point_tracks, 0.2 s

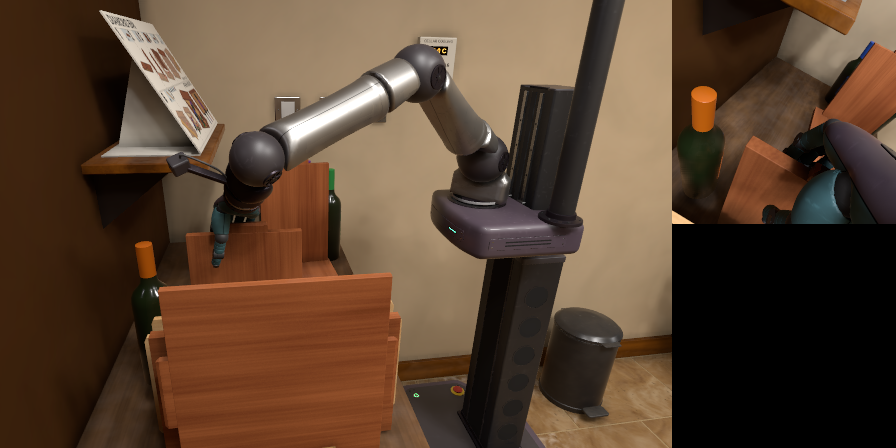R -211 52 765, -28 91 31, -25 -38 89, 31, tips 15 24 124, 21 70 125, 4 70 125, -13 70 122, -28 73 109. Base. Camera 631, 2 -93 -37
0: (229.6, 188.9, 0.728)
1: (215.5, 258.9, 0.742)
2: (215.3, 246.2, 0.788)
3: (0.015, 0.024, 0.124)
4: (0.021, 0.070, 0.125)
5: (0.004, 0.070, 0.125)
6: (-0.013, 0.070, 0.122)
7: (-0.028, 0.073, 0.109)
base: (0.000, 0.000, 0.000)

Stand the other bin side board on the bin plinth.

0: (234.2, 183.6, 0.725)
1: (232.9, 255.1, 0.744)
2: (231.7, 242.8, 0.790)
6: (-0.013, 0.071, 0.122)
7: (-0.028, 0.072, 0.109)
